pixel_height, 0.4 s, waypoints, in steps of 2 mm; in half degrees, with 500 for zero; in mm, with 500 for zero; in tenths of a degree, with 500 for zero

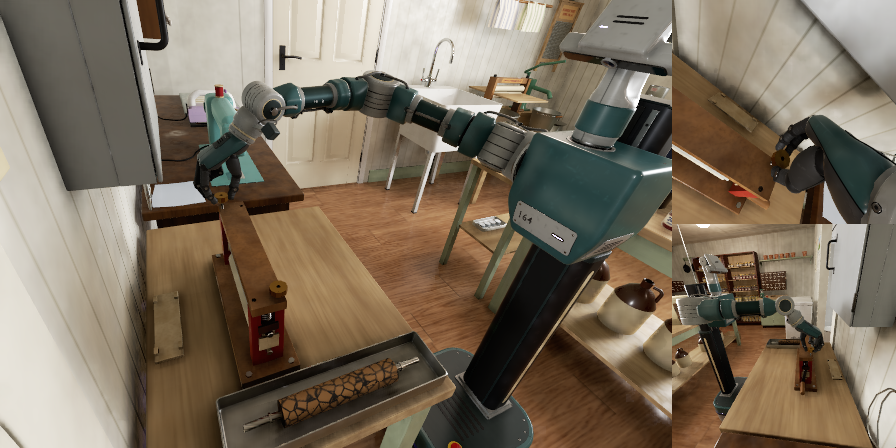R -218 381 660, 0 100 0, -88 0 -47, 22, tips 15 27 124, 24 64 125, 5 64 125, -10 43 56, -22 41 51. Base. Camera 1339, 6 55 84, 99 -10 0

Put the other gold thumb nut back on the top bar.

R221198474500500500485t500515496i499494498m500491496r500500500l501499501 B500500500
